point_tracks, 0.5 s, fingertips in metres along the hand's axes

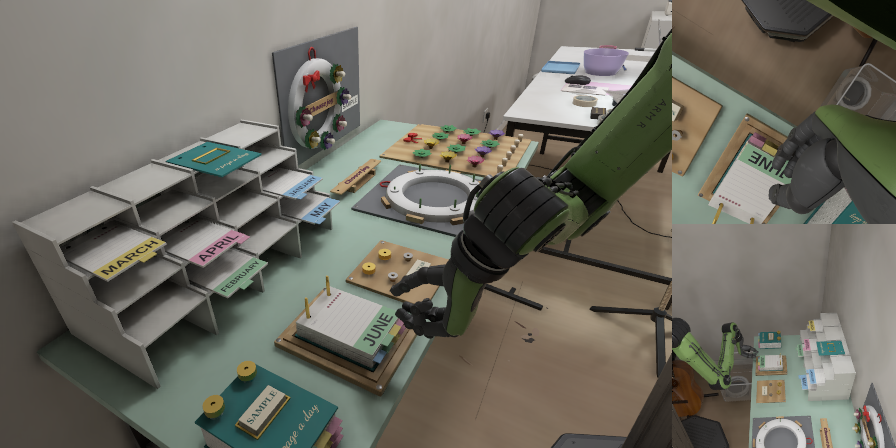R 94 105 593, -72 16 68, 40 89 21, 16, tips 15 32 124, 24 63 126, 6 62 126, -10 40 66. Base. Camera 518, -5 -85 -53
0: (486.2, 295.1, 0.512)
1: (398.4, 288.0, 0.589)
2: (407.9, 310.3, 0.597)
3 thumb: (0.015, 0.032, 0.124)
4 index: (0.024, 0.063, 0.126)
5 middle: (0.006, 0.062, 0.126)
6 ring: (-0.010, 0.040, 0.066)
base: (0.000, 0.000, 0.000)

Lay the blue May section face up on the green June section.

0: (485.5, 294.4, 0.513)
1: (398.1, 287.4, 0.591)
2: (407.5, 309.6, 0.598)
base: (0.000, 0.000, -0.130)
